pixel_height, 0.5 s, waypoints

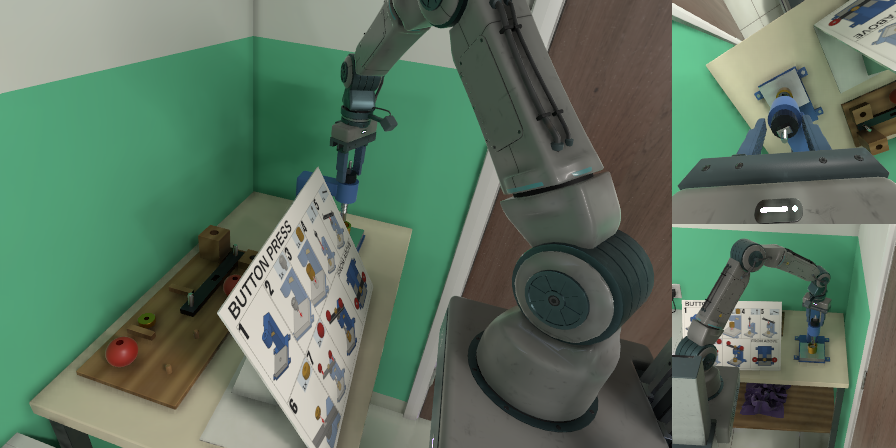R 73 395 868, 1 100 0, -62 1 -78, 51. Base. Camera 594, 6 52 85, 99 -11 0

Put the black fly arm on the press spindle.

R349151252500488500500 B500500500
